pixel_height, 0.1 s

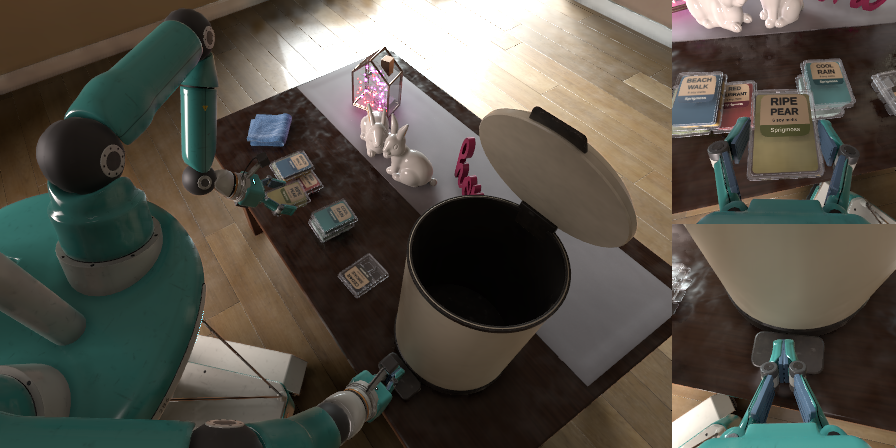R 76 898 261, 55 64 54, 70 0 -72, 0. L -169 838 688, 71 65 27, 36 -1 -93, 77. Camera 932, -4 81 58, 100 5 0

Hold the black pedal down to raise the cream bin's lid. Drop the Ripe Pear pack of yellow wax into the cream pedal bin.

R395374027499500501500 L286197093500500500495
